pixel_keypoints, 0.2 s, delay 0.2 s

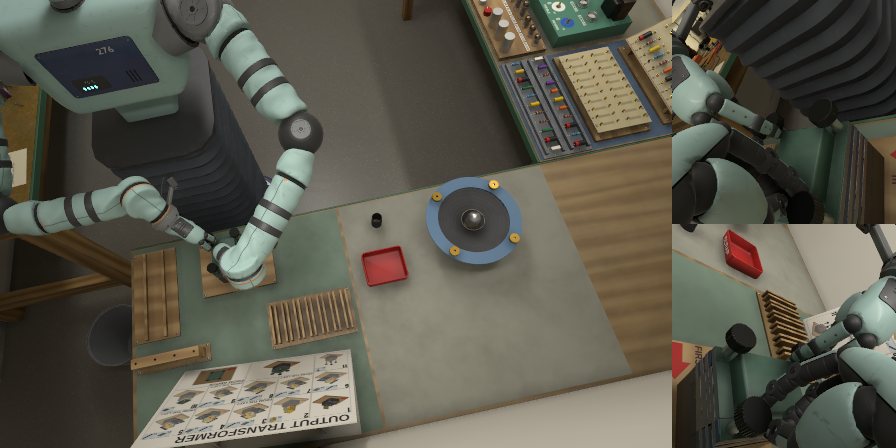R -325 48 1044, 9 39 91, 83 48 -29, 0, tips 12 38 101, 27 52 106, 4 41 101. L -247 91 1019, 6 37 93, 84 48 -24, 0, tips 4 -47 97, 20 -47 106, 4 -49 107. Base. Camera 1097, -7 -37 -93

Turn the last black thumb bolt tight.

R351496503367519504375527502t504520490i491480492m500492496 L385532501405559499396551501t511487491i496518491m500519490 B500500500
